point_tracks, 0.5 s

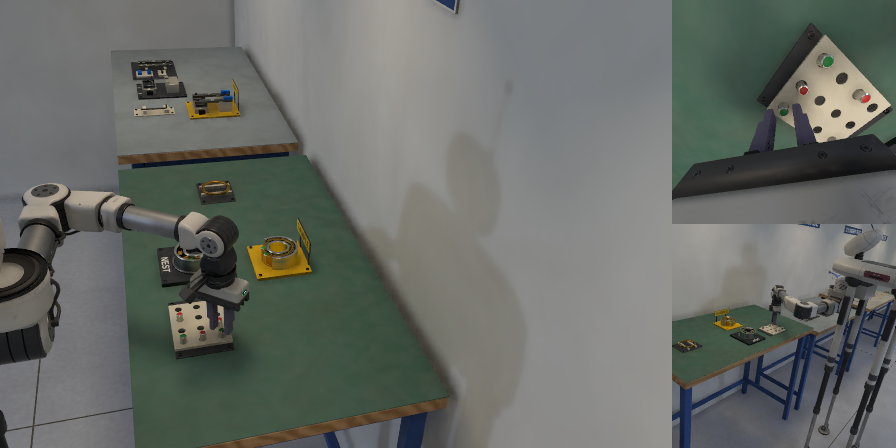R -241 213 1360, -6 84 53, -92 -25 29, 24. Base. Camera 955, 6 -85 -53
0: (218.3, 278.6, 1.296)
1: (229.5, 327.4, 1.354)
2: (211.1, 321.1, 1.366)
base: (0.000, 0.000, 0.000)

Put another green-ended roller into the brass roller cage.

0: (218.7, 280.7, 1.300)
1: (226.8, 328.1, 1.359)
2: (214.6, 324.0, 1.368)
